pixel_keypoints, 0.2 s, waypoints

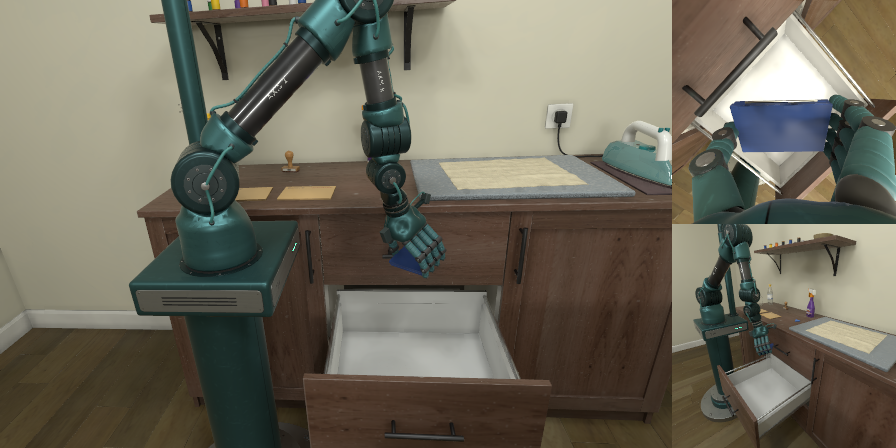R 197 84 1055, 35 79 50, 64 19 -75, 106, tips 0 -65 145, 35 59 146, 12 59 146, -12 59 147, -35 59 147. Camera 1209, -6 -92 -39

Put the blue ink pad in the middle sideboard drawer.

R569523520565568513598586524t500515502i500495501m500493501r500493501l500493501
